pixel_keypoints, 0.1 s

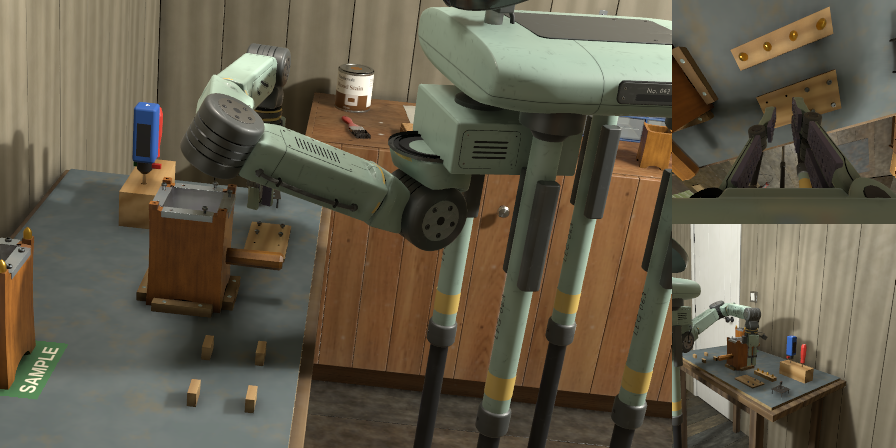R -143 -49 1860, -10 92 39, 37 -32 87, 20. Base. Camera 816, 10 -91 -39

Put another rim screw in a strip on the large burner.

R428377514420474514427463515
